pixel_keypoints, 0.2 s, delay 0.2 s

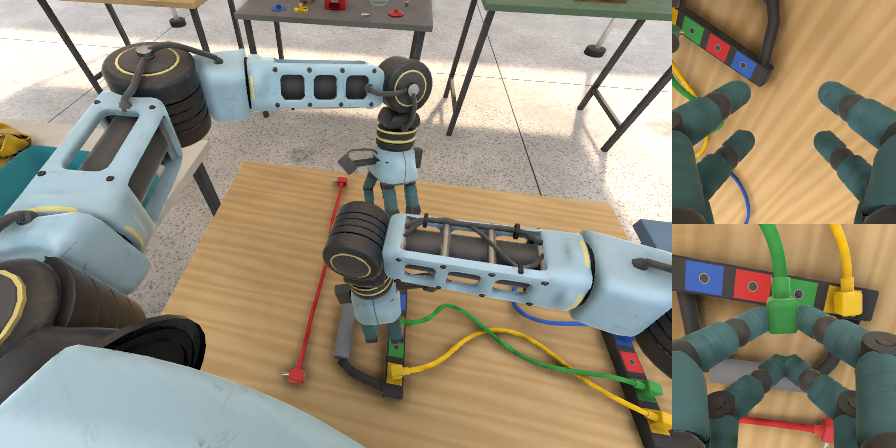R 80 161 497, 25 65 72, -1 75 -67, 10, tips 19 -14 129, 19 13 131, -19 5 130, -19 -3 131. L 92 -12 546, 1 83 56, -31 -53 79, 40, tips 19 28 131, 19 -28 131, -19 -28 131, -19 29 131. Base. Camera 588, 0 -62 -79

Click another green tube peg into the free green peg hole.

R535591502546637494548654508t500535477i500451446m500455447r500546443 L525403470515464509530494543i500500500m500500500r500500500 B500500500
